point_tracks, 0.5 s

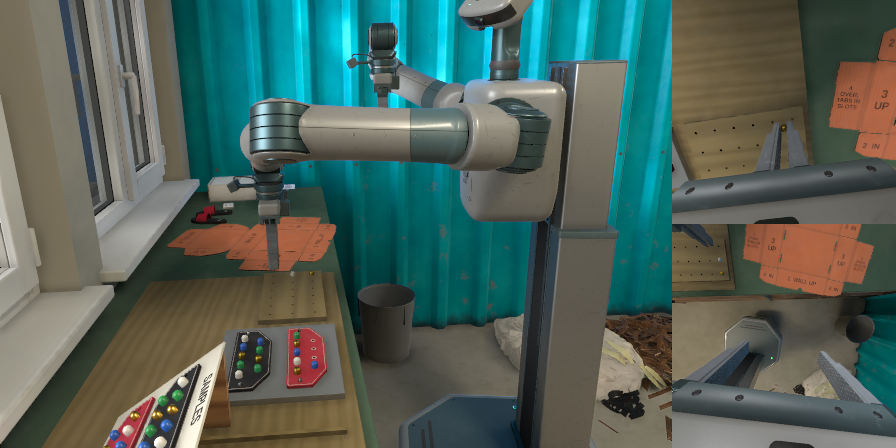R 132 -251 1490, 3 96 29, 10 -29 95, 128. L -153 95 1303, 2 96 29, -7 -29 95, 11. Base. Camera 537, -3 -96 -29
0: (381.9, 89.4, 1.455)
1: (381.6, 137.1, 1.420)
2: (382.5, 130.0, 1.560)
10: (269.9, 215.0, 1.267)
11: (273.1, 259.7, 1.318)
12: (272.6, 264.2, 1.288)
base: (0.000, 0.000, 0.000)

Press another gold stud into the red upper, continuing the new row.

0: (382.0, 89.3, 1.453)
1: (381.7, 137.1, 1.418)
2: (382.5, 129.9, 1.559)
10: (280.6, 227.5, 1.139)
11: (283.9, 277.4, 1.184)
12: (283.7, 281.0, 1.164)
